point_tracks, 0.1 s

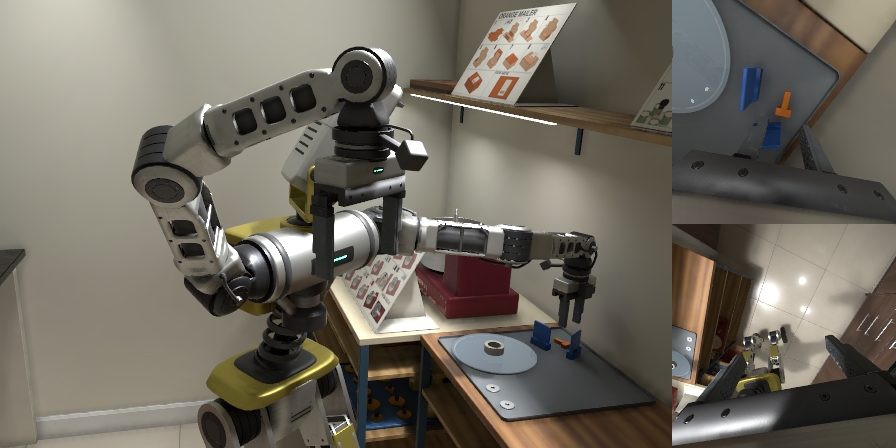R 27 38 718, -2 96 27, -67 19 -72, 110. L 617 254 1588, -2 96 27, 86 -12 49, 44. Base. Camera 749, 2 -96 -27
0: (361.1, 154.6, 0.685)
1: (390.7, 242.8, 0.765)
2: (320.7, 267.8, 0.671)
10: (574.6, 276.6, 1.555)
11: (576.9, 316.8, 1.603)
12: (560.6, 321.7, 1.572)
base: (0.000, 0.000, 0.000)

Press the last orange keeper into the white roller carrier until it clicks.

0: (361.1, 154.6, 0.685)
1: (390.7, 242.8, 0.765)
2: (320.6, 267.8, 0.671)
10: (574.4, 276.6, 1.555)
11: (576.7, 316.8, 1.603)
12: (560.4, 321.7, 1.572)
